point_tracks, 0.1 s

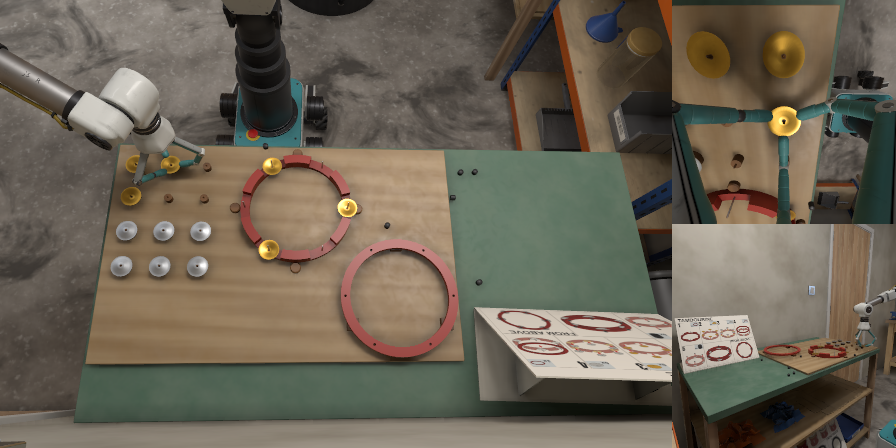R -382 -129 1098, -6 33 94, 49 -81 32, 36, tips 0 -23 166, 22 12 167, -22 12 167. Base. Camera 1020, 6 -33 -94
0: (157.7, 142.9, 0.985)
1: (165.5, 177.3, 1.089)
2: (179.9, 158.9, 1.106)
3: (0.000, -0.023, 0.166)
4: (0.022, 0.012, 0.167)
5: (-0.022, 0.012, 0.167)
base: (0.000, 0.000, 0.000)

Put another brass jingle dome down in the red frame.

0: (157.7, 143.3, 0.985)
1: (167.5, 175.1, 1.092)
2: (178.0, 161.7, 1.105)
3: (0.000, -0.022, 0.166)
4: (0.018, 0.010, 0.165)
5: (-0.018, 0.010, 0.165)
